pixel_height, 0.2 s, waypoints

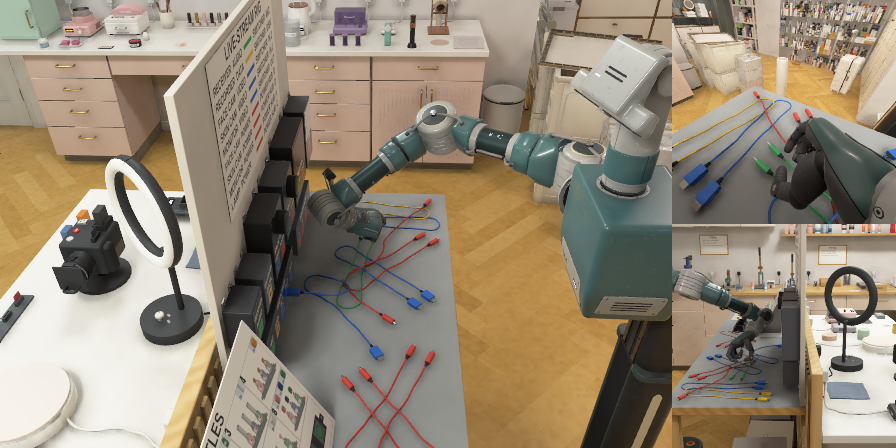R 45 920 1260, -6 85 53, 99 -1 12, 12, tips 17 28 106, 18 66 108, 6 44 74, -10 40 66, -21 39 60. Base. Camera 972, -2 58 81, 100 3 0

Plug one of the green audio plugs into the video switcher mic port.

R362229044500499500499t500500500i500499500m500500500r500500500l500500500 B500500500
